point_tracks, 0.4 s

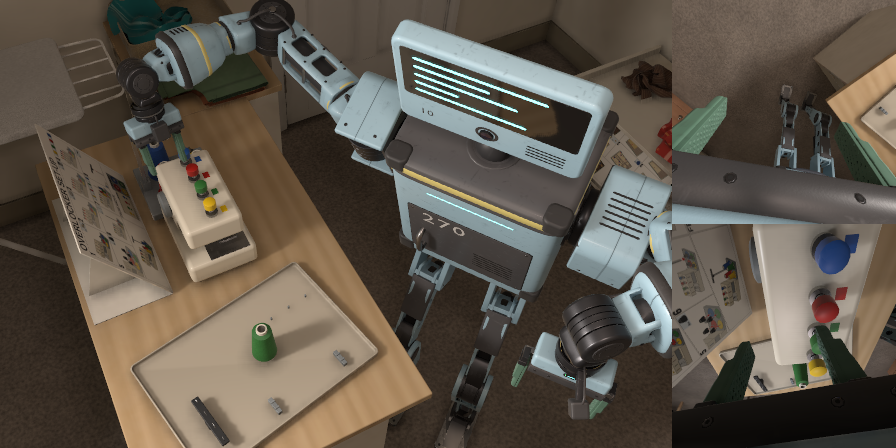R -375 -137 1551, 15 77 62, 81 -45 37, 63. L 342 266 1093, -2 61 79, -90 -36 25, 110. Base. Camera 1430, 1 -61 -79
0: (149.8, 114.5, 1.476)
1: (149.5, 169.2, 1.535)
2: (183.2, 153.6, 1.566)
10: (575.9, 357.6, 0.998)
11: (513.3, 375.8, 1.110)
12: (594.4, 410.3, 1.077)
base: (0.000, 0.000, 0.000)

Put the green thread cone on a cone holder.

0: (158.6, 162.2, 1.414)
1: (158.1, 215.9, 1.478)
2: (191.0, 196.6, 1.513)
10: (576.0, 357.8, 0.998)
11: (513.4, 375.9, 1.109)
12: (594.5, 410.5, 1.077)
